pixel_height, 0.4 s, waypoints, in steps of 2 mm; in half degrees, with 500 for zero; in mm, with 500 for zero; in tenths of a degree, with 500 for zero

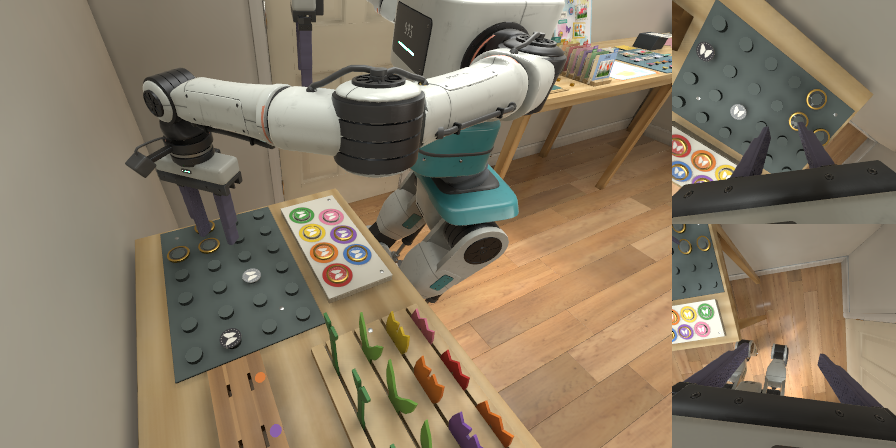R -70 255 836, 0 100 0, -14 0 99, 128. L -215 429 452, 1 100 0, -94 1 34, 51. Base. Camera 1285, 1 67 75, 100 -2 0

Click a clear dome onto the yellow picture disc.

R304072515500500500500 L177237426499499501500 B501500500
